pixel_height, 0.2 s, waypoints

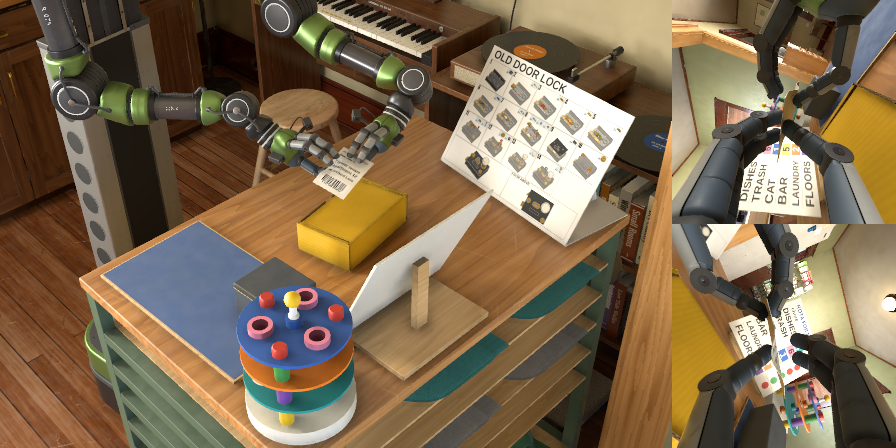R -47 967 1495, 80 0 -60, -16 -97 -20, 17, tips 0 -19 145, 12 15 147, -12 16 147. L 6 972 1520, -53 0 -85, -22 97 14, 0, tips 0 5 145, 12 -8 146, -12 -8 146. Base. Camera 1160, -2 60 80, 100 4 0

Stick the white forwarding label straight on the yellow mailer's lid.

R327161193500502501499t500501500i500500500m500500500 L355157188500500500500t500489494i500508497m500508497 B500500500
